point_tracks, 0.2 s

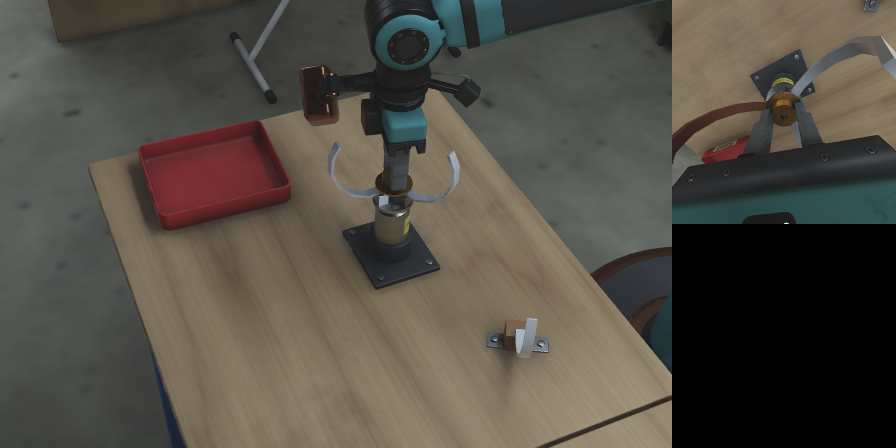R 78 -70 1264, 0 72 70, 17 69 -71, 30. Camera 988, 0 -71 -70
0: (398.1, 96.7, 1.180)
1: (390.1, 158.1, 1.281)
2: (398.1, 182.8, 1.246)

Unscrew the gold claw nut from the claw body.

0: (398.1, 96.8, 1.180)
1: (390.5, 166.0, 1.270)
2: (398.1, 174.8, 1.257)
